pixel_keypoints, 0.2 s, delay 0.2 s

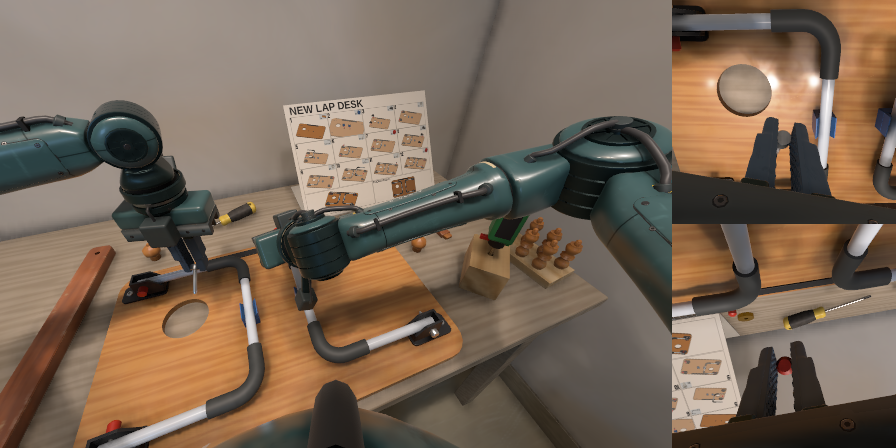R -105 24 490, -42 -1 91, -86 33 -39, 13. L -227 62 423, 1 77 64, 99 -8 8, 12. Base. Head 0 40. Camera 460, 0 -77 -64

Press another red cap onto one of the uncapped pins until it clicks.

R461524500449515495438520505 L327464500365555499353556501 B496445457
